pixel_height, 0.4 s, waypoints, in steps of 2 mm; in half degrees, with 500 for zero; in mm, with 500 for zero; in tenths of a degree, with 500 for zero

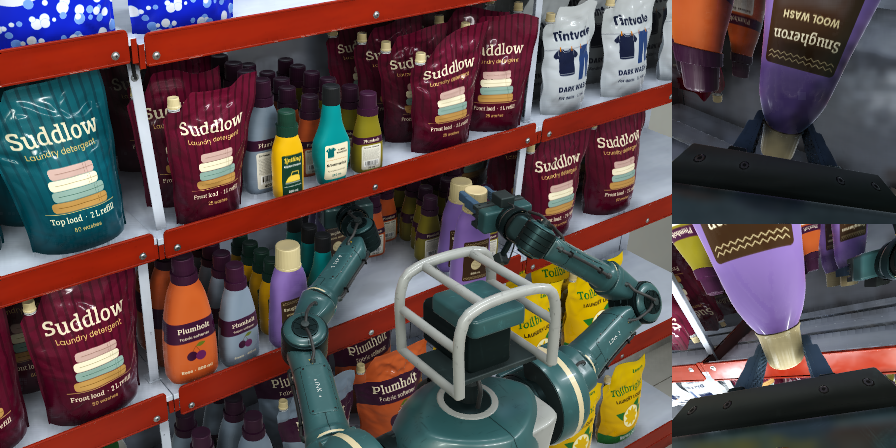R 294 831 1689, -42 0 91, -91 0 -42, 47. L -6 898 1833, -32 -1 95, -95 1 -32, 51. Base. Camera 2121, 0 47 88, 100 0 0

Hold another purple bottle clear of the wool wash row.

R457190644500500500490 L333186623499499500490 B500500500
